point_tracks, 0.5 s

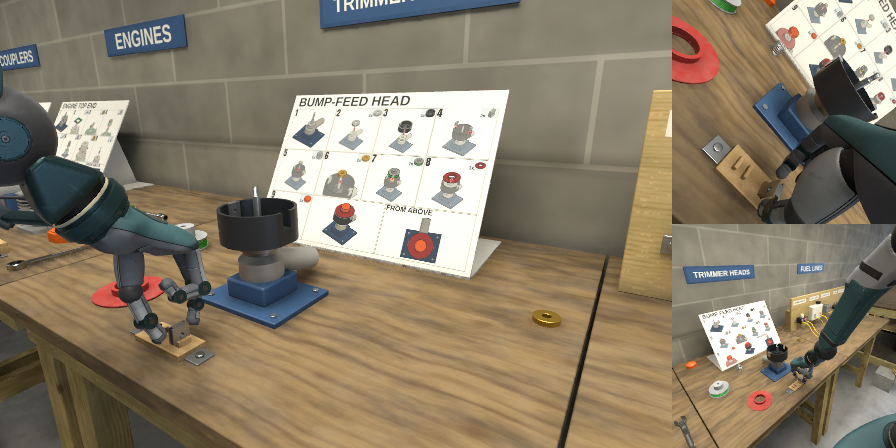R -174 106 467, 15 97 19, 57 -25 78, 15, tips 15 25 124, 15 68 125, 7 43 74. Base. Camera 263, -2 -96 -29
0: (148.7, 212.6, 0.444)
1: (160.4, 327.4, 0.453)
2: (188.4, 313.7, 0.480)
3: (0.015, 0.025, 0.124)
4: (0.015, 0.068, 0.125)
5: (0.007, 0.043, 0.074)
base: (0.000, 0.000, 0.000)

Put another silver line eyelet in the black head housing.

0: (148.4, 212.4, 0.444)
1: (161.7, 326.6, 0.454)
2: (186.9, 314.3, 0.479)
4: (0.015, 0.059, 0.125)
5: (0.007, 0.043, 0.073)
